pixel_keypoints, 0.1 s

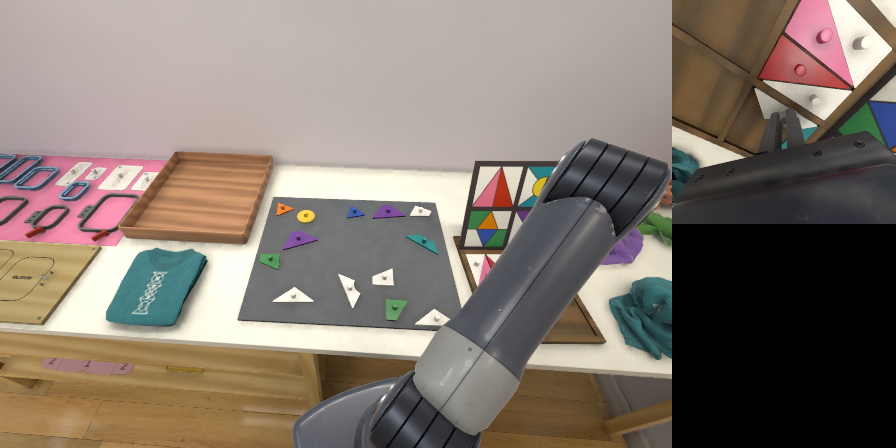R 496 113 799, 1 69 73, -76 -46 45, 10. Base. Camera 690, 0 -69 -73

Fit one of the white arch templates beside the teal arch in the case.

R708518503690565505682559500 B500500500
